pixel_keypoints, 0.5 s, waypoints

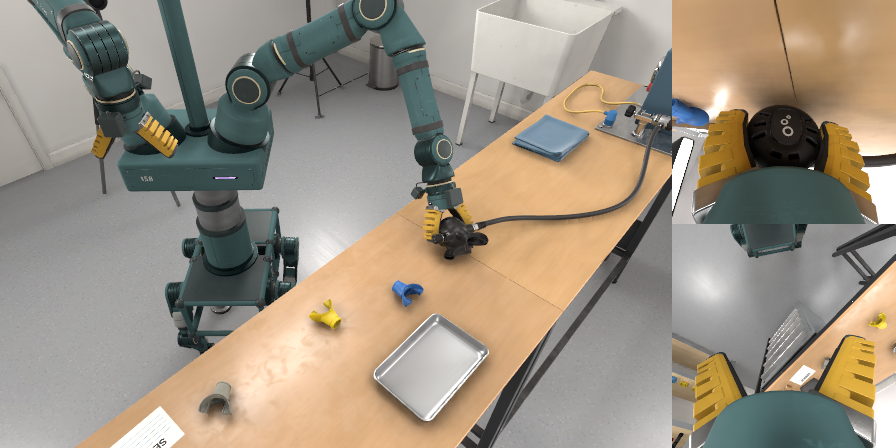R -365 -128 839, 2 74 67, 100 -1 -2, 87. L 267 22 1070, 22 97 13, 91 -25 34, 67. Camera 781, -2 -74 -67

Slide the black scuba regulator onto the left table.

R280305500274396500331395500 L568428521596483540580506525
